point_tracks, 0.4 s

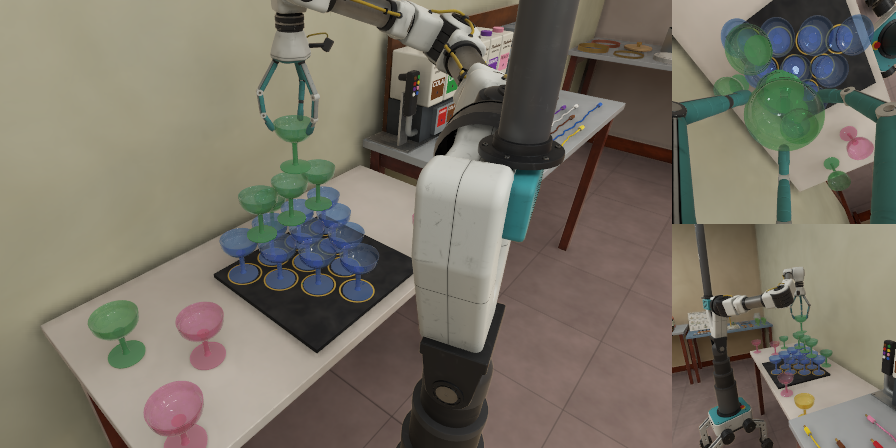R -97 -229 1046, -1 83 55, -24 53 -81, 85, tips 0 -48 199, 43 25 199, -42 24 200. Base. Camera 771, 0 -84 -55
0: (290.5, 69.8, 0.980)
1: (299.5, 115.3, 1.089)
2: (285.1, 131.5, 1.004)
3: (0.000, -0.048, 0.199)
4: (0.043, 0.025, 0.199)
5: (-0.042, 0.024, 0.200)
base: (0.000, 0.000, 0.000)

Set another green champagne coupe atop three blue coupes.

0: (326.0, 86.1, 0.992)
1: (330.8, 130.8, 1.094)
2: (321.3, 145.5, 1.021)
3: (0.000, -0.044, 0.199)
4: (0.037, 0.021, 0.199)
5: (-0.035, 0.021, 0.198)
